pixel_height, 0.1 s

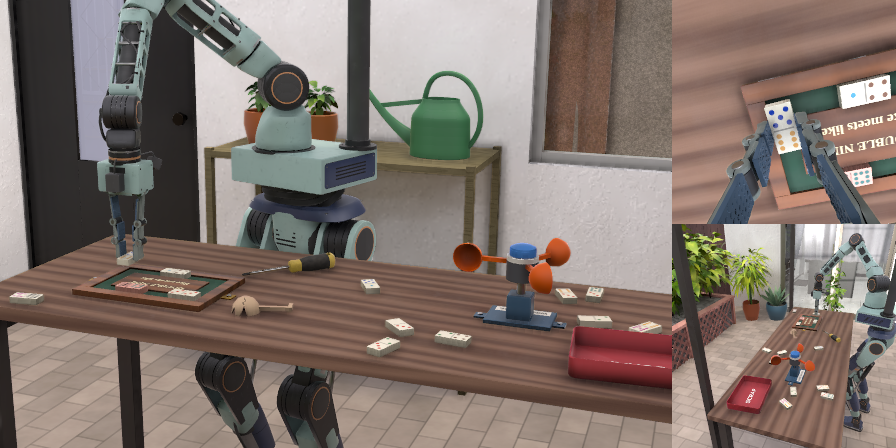R -422 528 1896, 0 100 1, 94 0 -33, 27. Base. Camera 590, 0 24 97, 100 0 0

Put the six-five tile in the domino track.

R127249059500503500473
